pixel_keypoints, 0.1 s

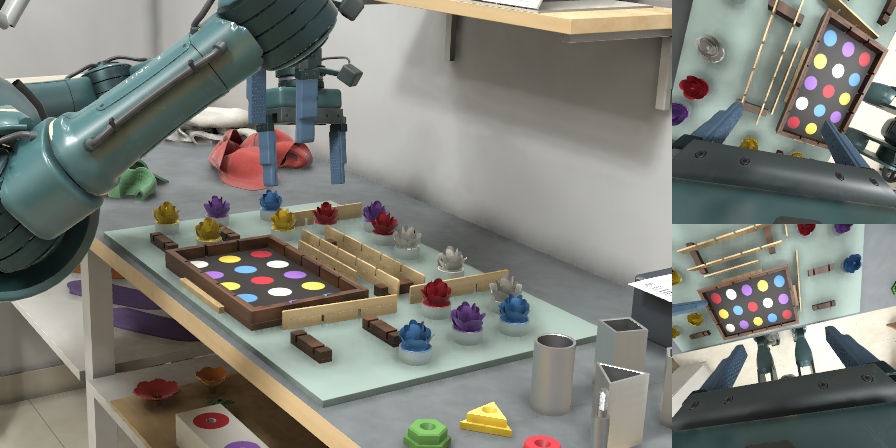R -65 -119 1314, -2 96 29, 51 26 -82, 110. L -43 -66 1551, 4 100 3, -75 5 -66, 110. Base. Camera 514, 2 -96 -29

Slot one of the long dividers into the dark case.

R444193500 L475302487437438500514426494
